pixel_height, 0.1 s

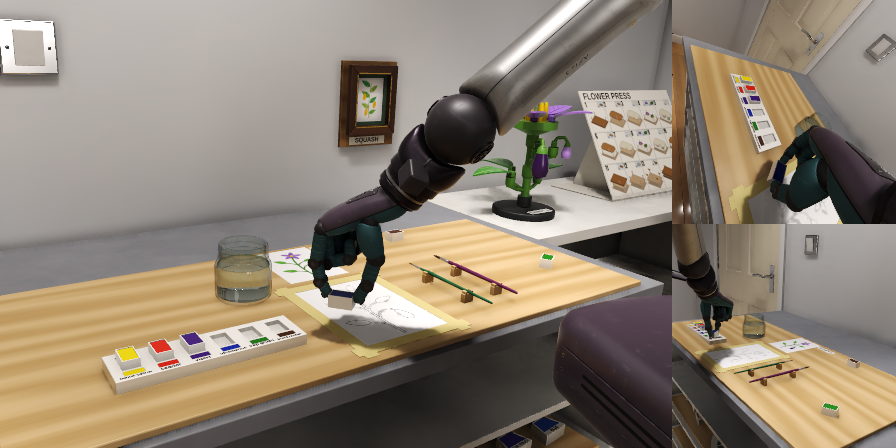R 19 287 685, -3 100 0, -95 -3 31, 14, tips 15 26 124, 15 66 125, 6 45 62, -10 43 56, -22 42 51. Base. Camera 359, 1 28 96, 100 -4 0

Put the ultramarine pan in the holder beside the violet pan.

R307290074501523501486t501510498i501490498m500500500r500499500l501500500 B500500500
